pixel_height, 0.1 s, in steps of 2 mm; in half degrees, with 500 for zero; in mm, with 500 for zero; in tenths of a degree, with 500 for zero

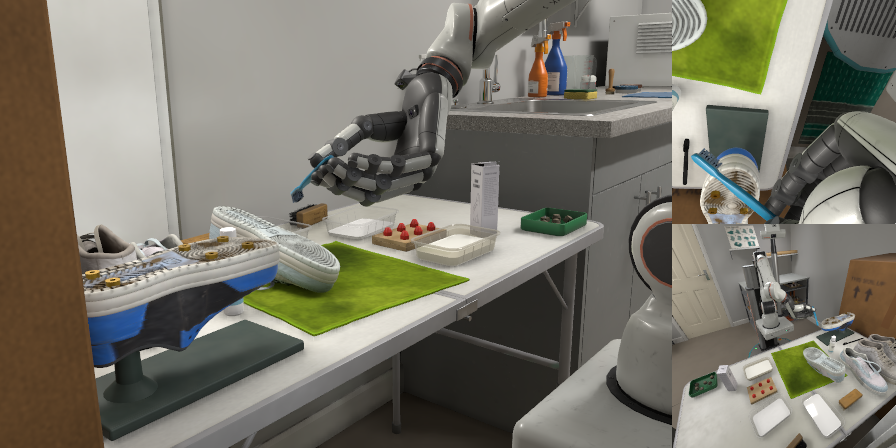R -16 135 835, -90 11 -43, 24 93 -27, 0, tips 23 56 176, 31 77 178, 5 75 177, -17 72 173, -39 74 155. Base. Camera 1072, -1 24 97, 100 3 0

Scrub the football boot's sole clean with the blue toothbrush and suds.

R296171470505493505500t491539480i496470485m501491496r501495498l500501500 B500500500
